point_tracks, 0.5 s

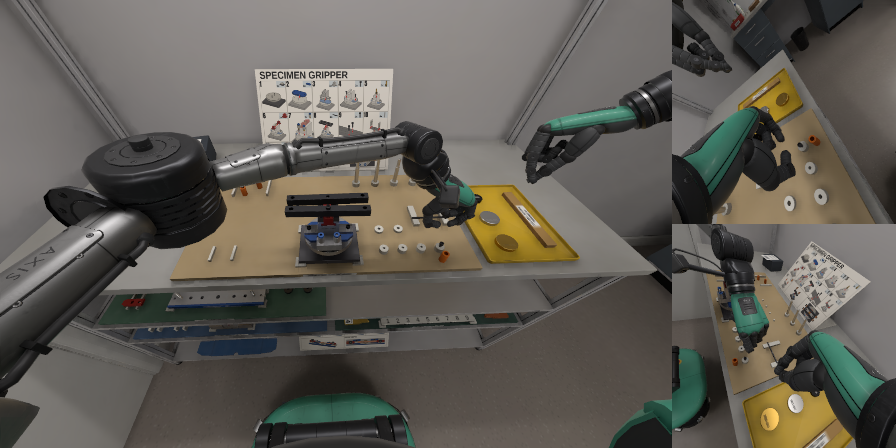R 373 -89 423, -24 81 53, -74 -51 44, 0, tips 10 46 123, 21 48 123, 6 44 68, -10 41 60, -22 41 54. L 229 6 486, 1 67 74, -99 9 -7, 6, tips 18 -32 106, 18 -62 108, 6 -44 74, -10 -40 66, -21 -39 60. Base. Head -3 40. Camera 457, 1 -67 -74
0: (585.7, 106.5, 0.359)
1: (538.8, 178.0, 0.418)
2: (526.8, 173.6, 0.427)
3: (0.010, 0.046, 0.123)
4: (0.021, 0.048, 0.123)
5: (0.006, 0.044, 0.068)
6: (-0.010, 0.041, 0.060)
7: (-0.022, 0.041, 0.054)
10: (463.4, 181.0, 0.397)
11: (434.8, 226.2, 0.486)
12: (446.4, 225.1, 0.487)
13: (0.018, -0.032, 0.106)
14: (0.018, -0.062, 0.108)
15: (0.006, -0.044, 0.074)
16: (-0.010, -0.040, 0.066)
17: (-0.021, -0.039, 0.060)
base: (0.000, 0.000, 0.000)
head: (-0.052, 0.696)

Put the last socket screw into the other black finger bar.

0: (585.7, 106.5, 0.359)
1: (538.9, 178.1, 0.418)
2: (526.7, 173.6, 0.427)
3: (0.011, 0.046, 0.123)
5: (0.006, 0.044, 0.067)
7: (-0.021, 0.041, 0.054)
10: (466.9, 195.4, 0.421)
11: (439.5, 235.4, 0.511)
12: (450.8, 234.8, 0.511)
16: (-0.010, -0.040, 0.065)
17: (-0.022, -0.039, 0.060)
